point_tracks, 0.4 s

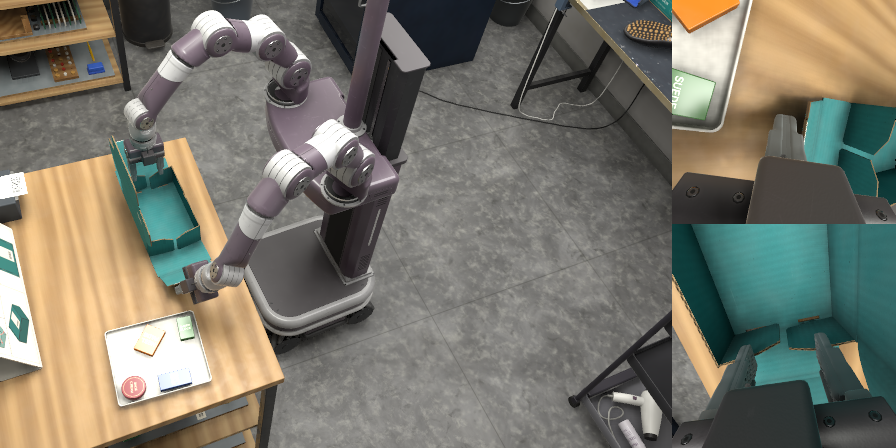R -523 -145 1897, -15 58 80, -89 28 -37, 62. L -391 165 1748, -63 25 74, -31 -95 5, 0. Base. Camera 2400, 13 -57 -81
0: (142.5, 141.3, 1.801)
1: (160.4, 166.9, 1.912)
2: (130.9, 174.4, 1.882)
10: (204.3, 279.3, 1.659)
11: (180.0, 284.3, 1.748)
12: (182.4, 291.8, 1.747)
base: (0.000, 0.000, 0.000)

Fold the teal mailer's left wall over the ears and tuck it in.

0: (143.7, 144.0, 1.811)
1: (161.2, 169.5, 1.922)
2: (131.8, 176.9, 1.891)
10: (196.2, 253.5, 1.636)
11: (172.8, 259.3, 1.727)
12: (175.6, 268.2, 1.726)
